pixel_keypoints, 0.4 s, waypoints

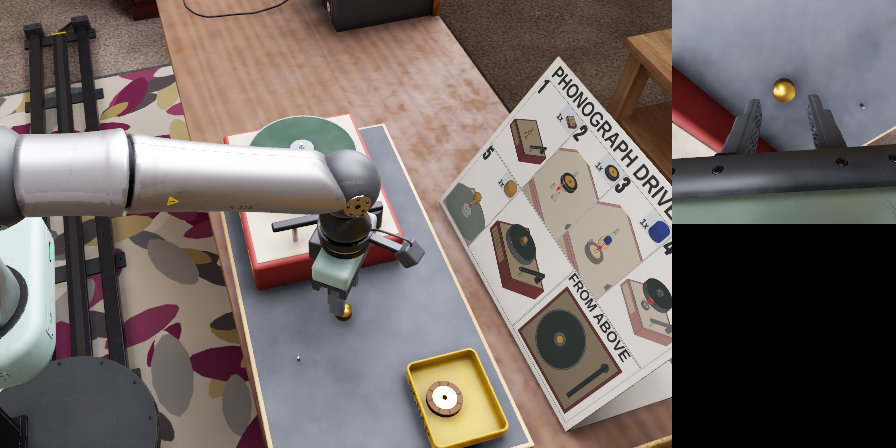R 11 96 900, 0 63 77, -37 72 -59, 42. Base. Camera 1628, 0 -63 -78

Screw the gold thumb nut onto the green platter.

R508552541514600536499650537 B500500500
